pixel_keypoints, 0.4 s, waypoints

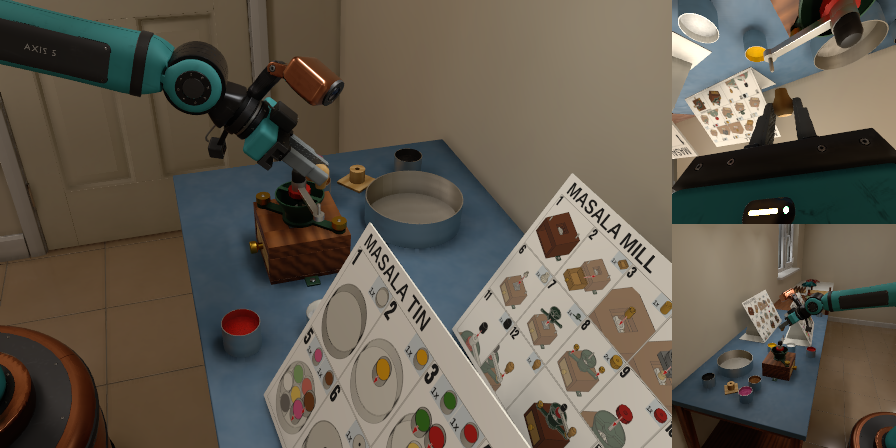R -26 -81 1013, 75 54 39, 0 -58 81, 25. Camera 747, 1 -81 -58

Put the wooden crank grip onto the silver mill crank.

R415367502477441513477431493
